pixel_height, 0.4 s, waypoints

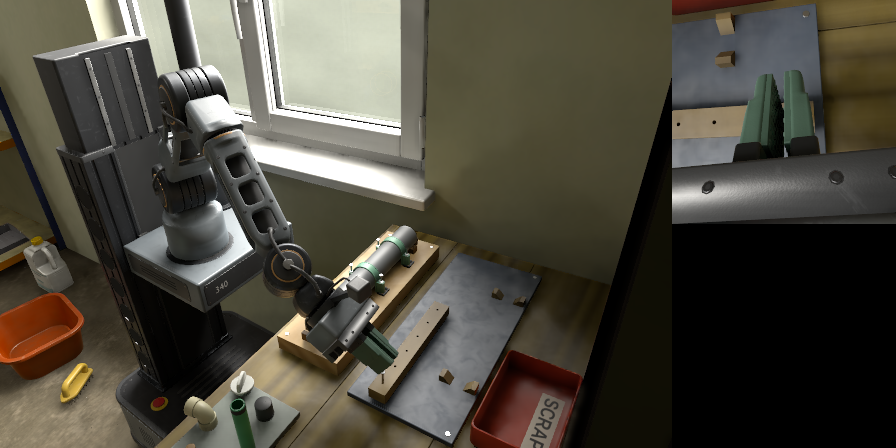R 30 541 518, 71 57 -42, -51 1 -86, 6. Base. Camera 612, -4 51 86, 100 7 0

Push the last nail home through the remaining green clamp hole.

R376318134500500500495 B500500500
